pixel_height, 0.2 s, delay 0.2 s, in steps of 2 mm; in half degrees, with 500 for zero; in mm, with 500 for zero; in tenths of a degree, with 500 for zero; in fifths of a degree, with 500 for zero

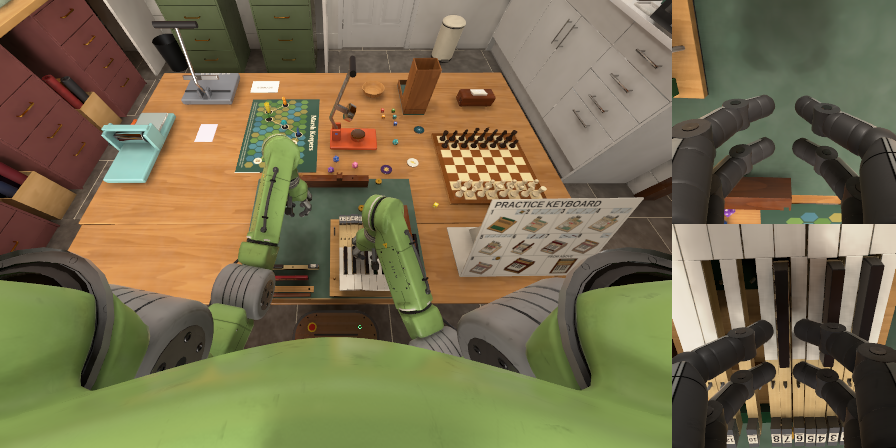R 101 680 242, -1 100 2, -100 -1 0, 14, tips 18 -15 147, 18 15 147, -18 14 146, -18 -15 147. L -128 640 375, 0 100 0, -100 0 -1, 14, tips 18 15 147, 18 -15 147, -18 -15 147, -18 15 147. Base. Head 0 63. Camera 1566, 0 89 45, 100 0 0

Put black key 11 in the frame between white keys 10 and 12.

R367252444501500500499i500500500m500500500r500500500 L296209465501500500501t500500500i500500500m500500500r500500500 B417501501 E500499
